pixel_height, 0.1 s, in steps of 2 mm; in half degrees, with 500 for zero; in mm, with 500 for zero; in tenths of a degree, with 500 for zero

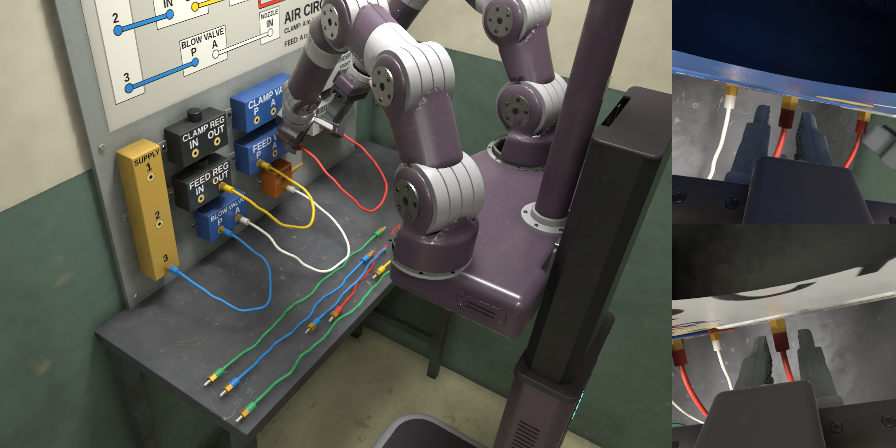R 10 653 1340, -45 89 10, 57 20 80, 26. L -76 657 1217, -10 79 60, 48 -49 73, 26. Base. Camera 1693, 2 59 81, 100 -3 0

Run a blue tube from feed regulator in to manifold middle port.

R340114527500509499500 L303146520496491500500 B500500500
